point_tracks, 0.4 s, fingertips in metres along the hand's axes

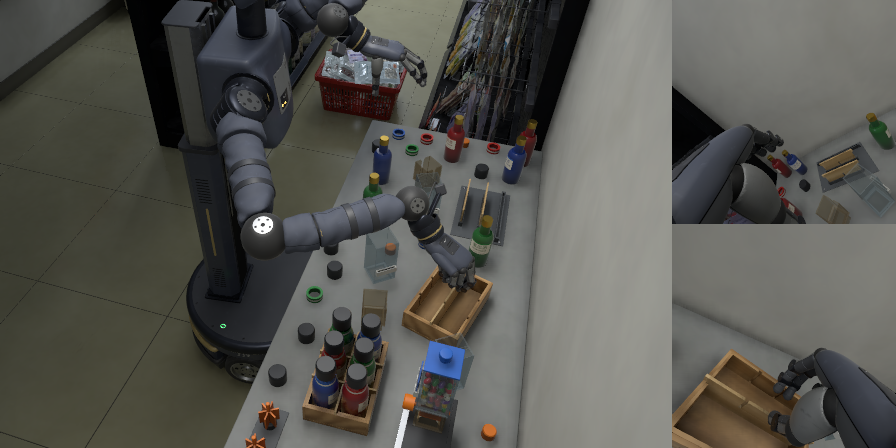R 263 128 1329, 5 74 67, 83 34 -44, 20, tips 15 29 124, 24 64 125, 6 64 125, -10 41 64, -22 39 59. L 151 -332 1436, 32 70 63, -94 15 31, 96, tips 15 12 123, 21 -106 124, 4 -106 125, -13 -107 122, -28 -104 102. Base. Camera 1927, 2 -71 -70
0: (457.1, 241.8, 1.248)
1: (444.4, 276.8, 1.337)
2: (460.8, 283.6, 1.320)
3 thumb: (0.015, 0.029, 0.124)
4 index: (0.024, 0.064, 0.125)
5 middle: (0.006, 0.064, 0.125)
6 ring: (-0.010, 0.041, 0.064)
7 little: (-0.022, 0.039, 0.059)
10: (384.3, 40.8, 1.360)
11: (374.5, 90.6, 1.454)
12: (421.2, 80.1, 1.418)
13 thumb: (0.015, 0.012, 0.123)
14 index: (0.021, -0.106, 0.124)
15 middle: (0.004, -0.106, 0.125)
16 ring: (-0.013, -0.107, 0.122)
17 little: (-0.028, -0.104, 0.102)
base: (0.000, 0.000, 0.000)

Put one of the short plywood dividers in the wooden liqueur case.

0: (459.6, 232.1, 1.227)
1: (446.3, 268.3, 1.317)
2: (463.1, 275.2, 1.299)
6 ring: (-0.010, 0.040, 0.065)
7 little: (-0.021, 0.039, 0.059)
